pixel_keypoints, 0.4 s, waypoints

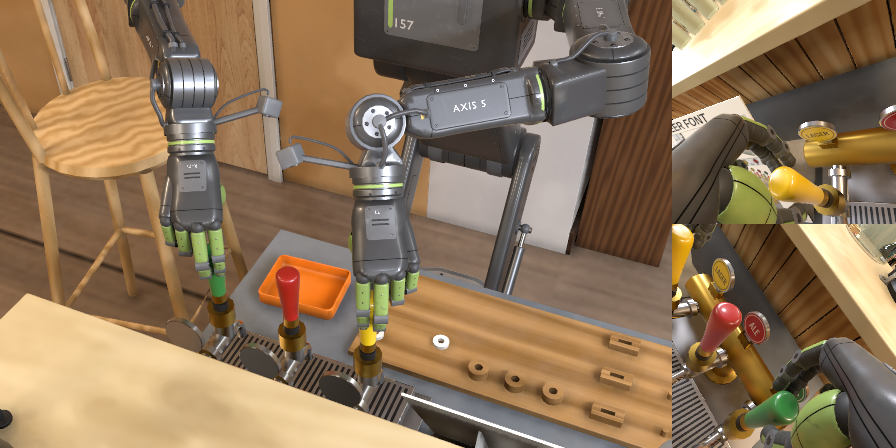R -160 41 1090, 2 76 65, 7 65 -76, 34, tips 15 23 124, 24 72 125, 6 72 125, -10 40 66, -21 39 59. L 40 99 1019, 2 76 65, -7 -65 76, 34, tips 15 -22 124, 24 -71 125, 6 -71 125, -10 -40 66, -21 -39 59. Base. Camera 985, -2 -76 -65

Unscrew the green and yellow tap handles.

R366440499390532495365563505t500500500i500499500m500500500r500500500l500500499 L533511500545599498518642503t500500500i500499500m500500500r500500500l501500499 B500500500
